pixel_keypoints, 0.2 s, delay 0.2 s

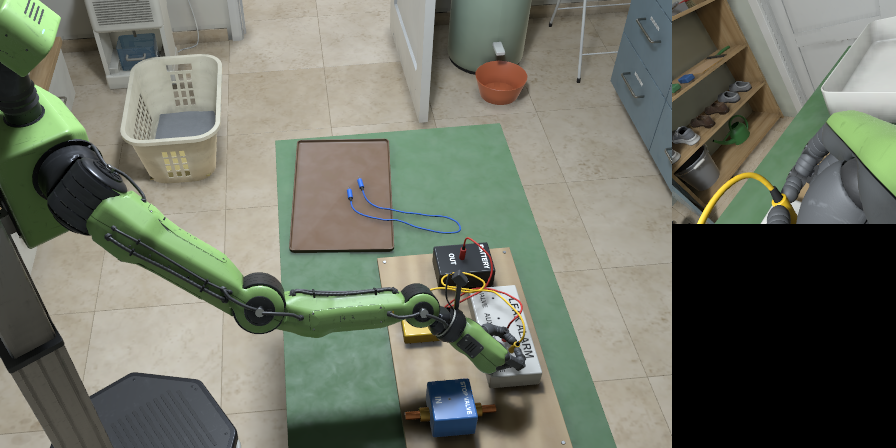R 340 233 1484, 72 11 68, 41 72 -56, 1, tips 21 35 107, 18 57 108, 6 45 63, -10 43 56. Base. Camera 1336, -3 -70 -72

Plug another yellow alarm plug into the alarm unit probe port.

R641682500676678499681688501t499511494i502490494m500500500r500499500 B500500500
